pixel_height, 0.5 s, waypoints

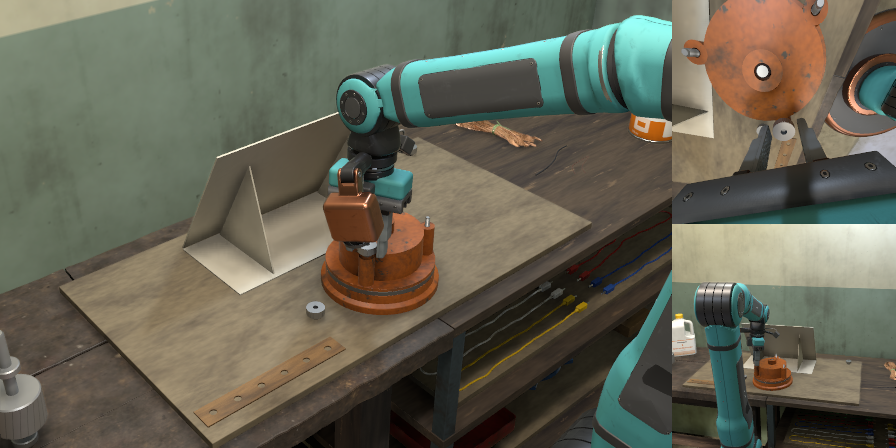R 48 716 1058, -3 100 -8, 92 0 -38, 37. Camera 841, 0 54 84, 100 0 0

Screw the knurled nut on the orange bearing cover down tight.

R366244125510441498500
